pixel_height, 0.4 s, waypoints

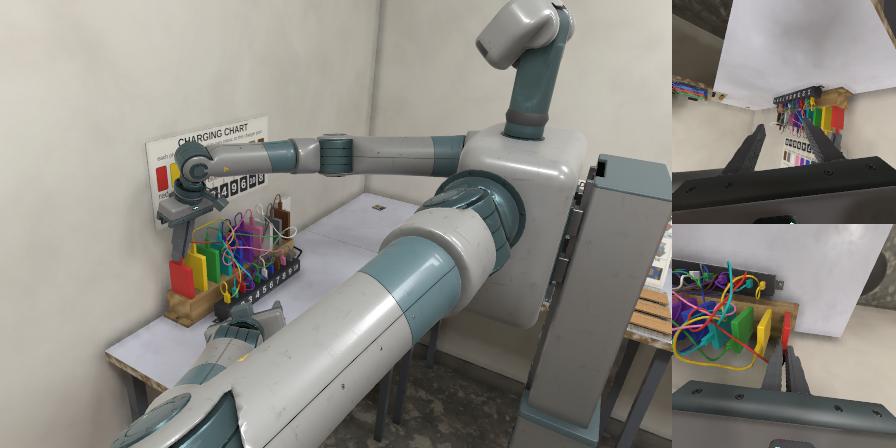R -354 546 986, -25 96 14, -51 0 -86, 7. L -124 542 751, -2 39 92, -95 28 -14, 69. Base. Camera 733, 2 41 91, 100 -6 0

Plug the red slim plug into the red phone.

R179254183500500499493 L257312191500500500500 B500499500
